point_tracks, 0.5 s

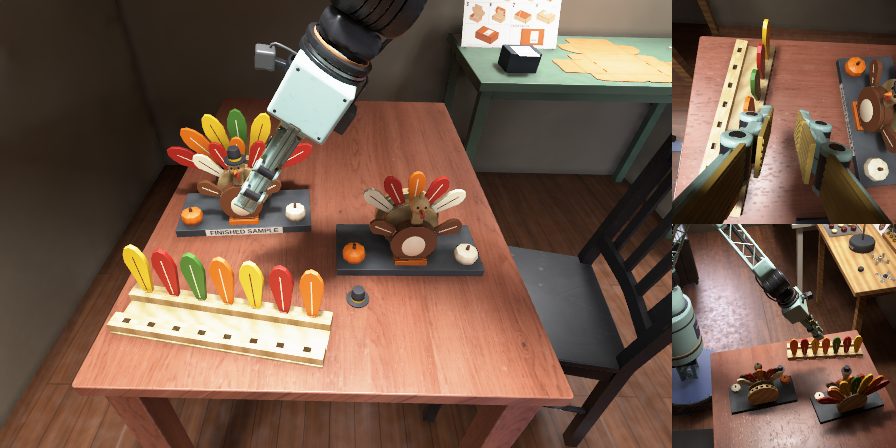R -131 -53 633, -53 61 59, 12 -64 76, 27. Base. Camera 616, 2 -76 -65
0: (286.7, 133.1, 0.563)
1: (247.8, 198.3, 0.616)
2: (255.9, 181.4, 0.651)
base: (0.000, 0.000, 0.000)

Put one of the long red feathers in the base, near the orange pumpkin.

0: (186.5, 153.6, 0.548)
1: (165.2, 221.3, 0.607)
2: (178.7, 202.6, 0.642)
